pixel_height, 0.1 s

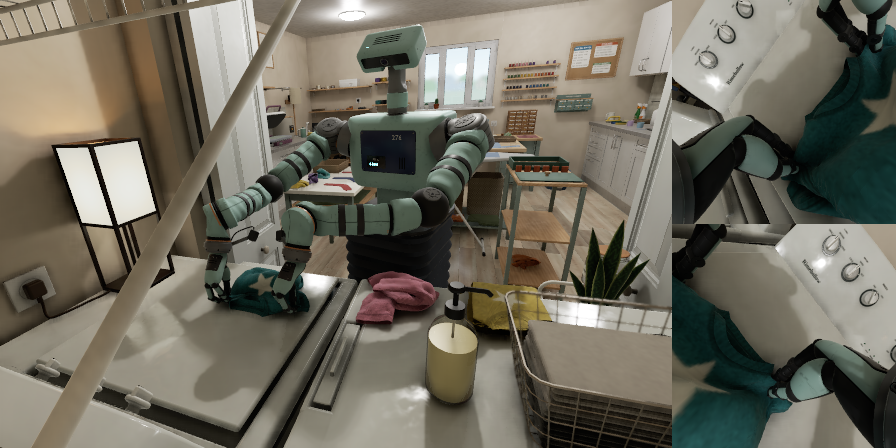R -298 437 691, 6 98 20, -27 21 -94, 0, tips 13 30 106, 18 43 106, 1 42 106. L -130 437 638, 10 98 19, 48 -21 85, 0, tips 13 -30 106, 18 -43 106, 2 -39 105. Base. Camera 470, -2 35 94, 100 6 0

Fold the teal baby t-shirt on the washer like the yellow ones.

R224292046495497501499t503530487i497482491m503491495 L290300046496501503500t503472488i499517492m502507496 B500500500
